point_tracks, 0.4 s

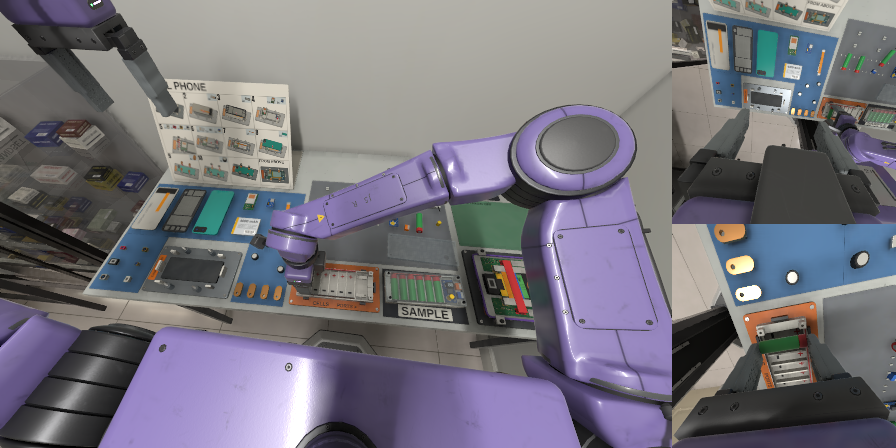R -68 124 538, 0 53 85, 9 -84 53, 64. L -300 -180 329, 0 53 85, 99 10 -7, 94. Base. Head 7 58. Camera 1382, 0 -53 -85
0: (300.3, 253.8, 0.436)
1: (304.0, 292.0, 0.516)
2: (309.5, 258.3, 0.560)
10: (39.6, -16.8, 0.227)
11: (167.5, 103.4, 0.325)
12: (95.1, 98.0, 0.333)
base: (0.000, 0.000, 0.000)
head: (0.124, 1.011)

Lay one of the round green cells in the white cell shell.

0: (301.4, 257.1, 0.449)
1: (305.2, 291.8, 0.531)
2: (309.9, 262.6, 0.570)
10: (39.7, -16.8, 0.227)
11: (167.6, 103.4, 0.325)
12: (95.2, 98.0, 0.333)
